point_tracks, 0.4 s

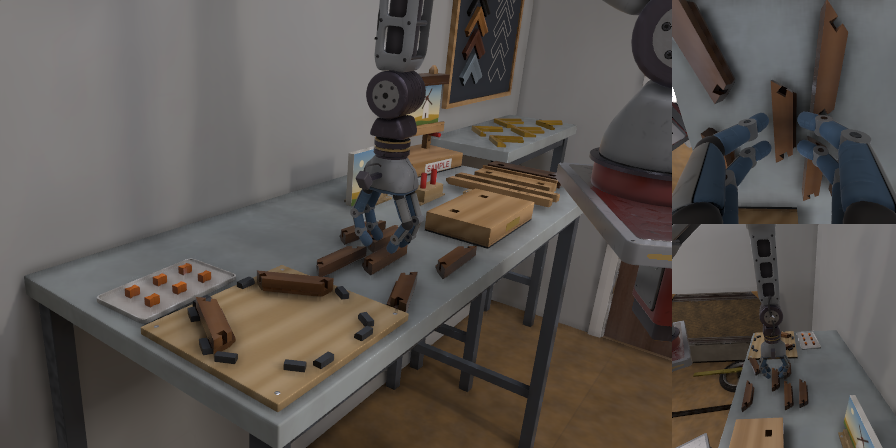R 86 26 1051, -4 94 34, -81 -23 53, 31, tips 18 -24 146, 18 23 146, -18 23 146, -18 -24 146. Base. Camera 1252, 5 -94 -35
0: (389.1, 171.3, 1.010)
1: (396.6, 241.3, 1.038)
2: (371.6, 234.1, 1.065)
3: (0.018, -0.024, 0.146)
4: (0.018, 0.023, 0.146)
5: (-0.018, 0.023, 0.146)
6: (-0.018, -0.024, 0.146)
base: (0.000, 0.000, 0.000)

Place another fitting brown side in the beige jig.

0: (388.9, 183.4, 1.017)
1: (394.4, 252.1, 1.046)
2: (373.4, 245.8, 1.069)
3: (0.018, -0.020, 0.146)
4: (0.018, 0.020, 0.146)
5: (-0.018, 0.020, 0.146)
6: (-0.018, -0.019, 0.146)
